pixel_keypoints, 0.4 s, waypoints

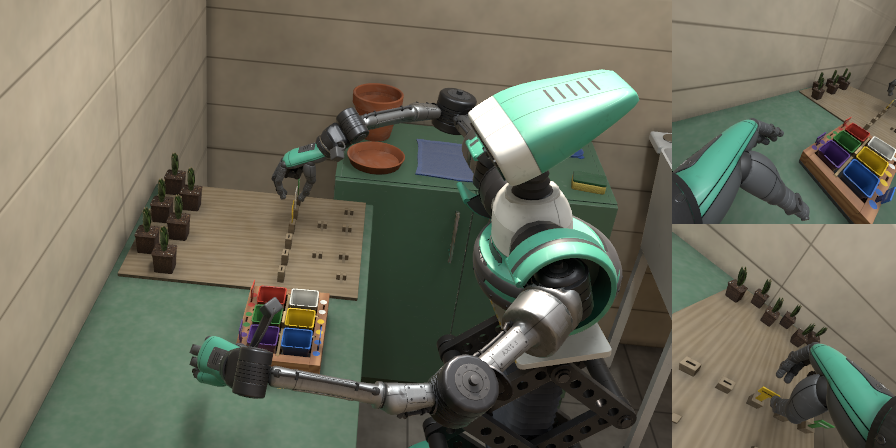R -101 -69 1998, -17 83 52, -98 -21 1, 26, tips 15 26 125, 24 67 125, 6 67 125, -10 40 66, -21 39 60. L -168 232 1475, 23 29 93, 91 27 -31, 96, tips 15 12 123, 21 -106 124, 4 -106 125, -13 -107 122, -28 -104 102. Base. Camera 1964, 7 -85 -52

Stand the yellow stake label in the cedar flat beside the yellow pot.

R464399505463468505449464505t500509500i500492500m500494500r500500499l500500500 L377683500 B500500500
